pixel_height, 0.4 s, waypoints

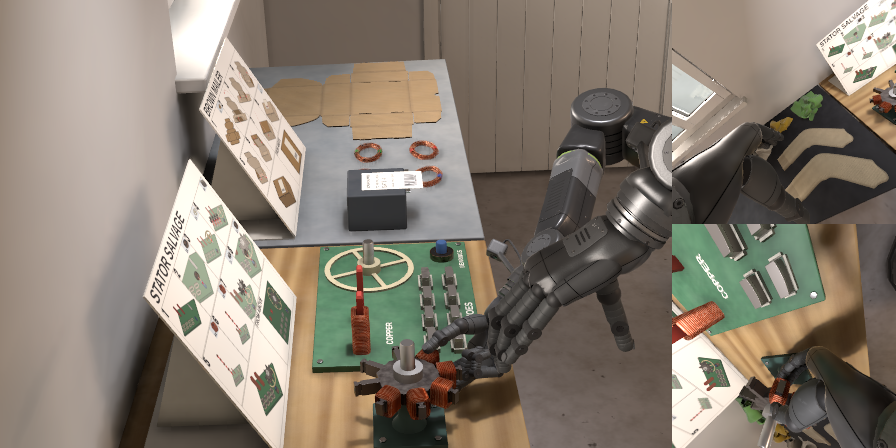R 86 859 1254, -89 0 -46, 0 100 0, 30, tips 15 25 124, 23 69 125, 6 69 124, -10 41 57, -21 40 52. L 184 579 865, 0 100 0, 100 0 2, 96, tips 15 12 123, 21 -106 124, 4 -106 125, -13 -107 122, -28 -104 102. Base. Camera 939, -2 45 89, 100 5 0

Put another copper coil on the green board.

R419355079500468501485t501518496i499493499m500494498r499501499l500501499 L561342360 B500500500
